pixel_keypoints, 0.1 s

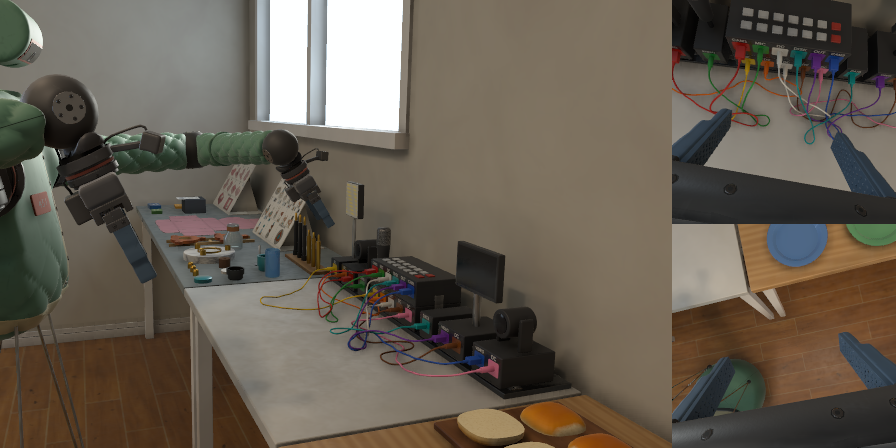R -253 48 857, 38 88 30, 36 16 -92, 110. L -32 -15 1661, 50 82 28, 25 17 -95, 105. Base. Camera 549, 2 -99 -17

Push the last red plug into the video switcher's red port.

R260430500 L454428487486495483475482489 B500500500
